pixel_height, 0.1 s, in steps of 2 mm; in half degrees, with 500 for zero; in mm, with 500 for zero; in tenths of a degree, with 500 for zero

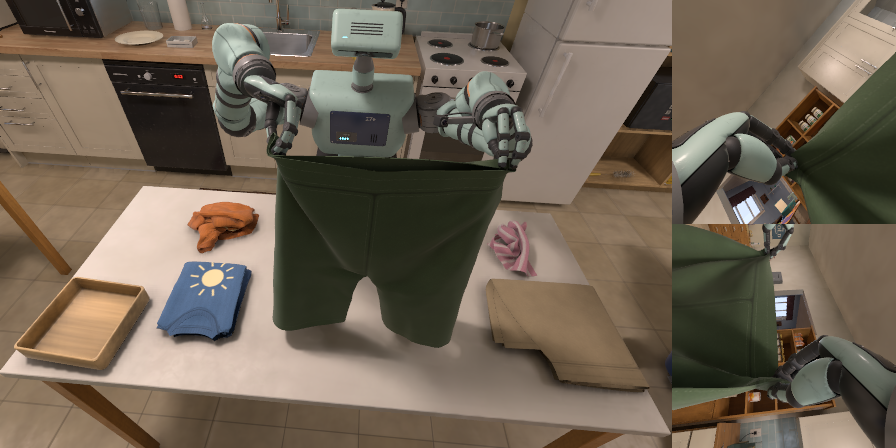R -79 275 439, -6 65 -76, 78 -44 -44, 0, tips 13 33 105, 18 44 105, 5 45 106. L 246 273 414, -7 50 -86, 4 87 50, 0, tips 13 -39 102, 19 -47 106, 2 -44 104. Base. Camera 1610, 2 70 72, 100 -2 0

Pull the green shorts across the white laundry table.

R277153664t505535479i497478488m500488493 L502167665t504474484i497524487m502509495 B500500500
